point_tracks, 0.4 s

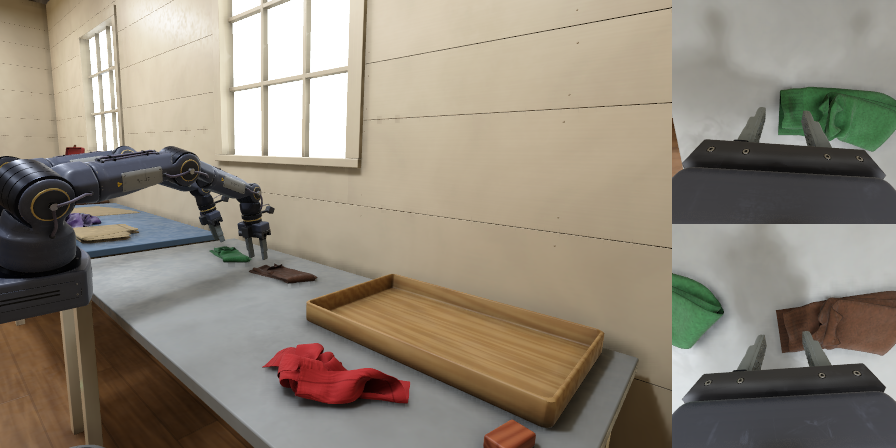R -276 110 1400, 10 96 26, 84 6 -53, 52. L -492 59 1662, 25 92 31, 62 9 -78, 52. Base. Camera 1208, 3 -99 -17
0: (251.9, 221.5, 1.368)
1: (249.6, 253.0, 1.419)
2: (264.6, 255.1, 1.380)
10: (208.1, 210.6, 1.624)
11: (221.5, 238.1, 1.634)
12: (214.7, 236.0, 1.690)
base: (0.000, 0.000, 0.000)

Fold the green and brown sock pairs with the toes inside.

0: (252.4, 225.1, 1.368)
1: (250.1, 256.5, 1.419)
2: (265.1, 258.7, 1.380)
10: (208.2, 213.5, 1.624)
11: (221.4, 241.1, 1.633)
12: (214.6, 238.9, 1.689)
